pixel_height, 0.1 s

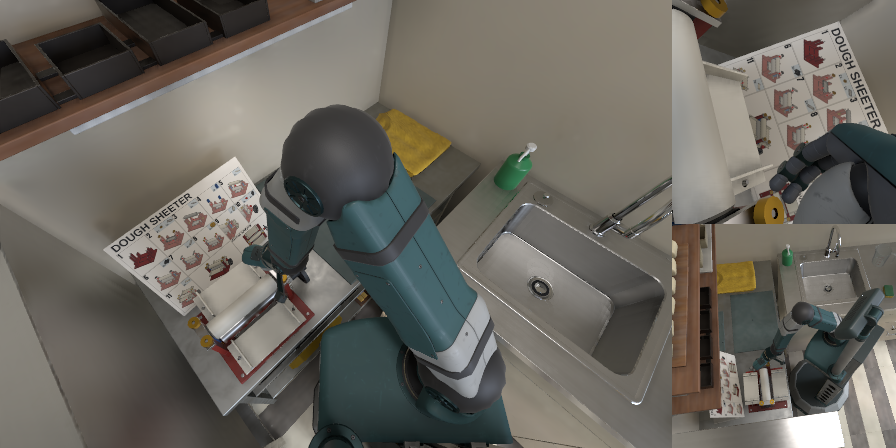R -188 731 330, 8 96 28, -96 0 29, 33, tips 15 23 124, 24 71 125, 6 71 125. Base. Camera 917, 0 85 53, 100 0 0

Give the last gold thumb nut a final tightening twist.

R267263179500500500491t500505500i500496500m500495500 B500500500
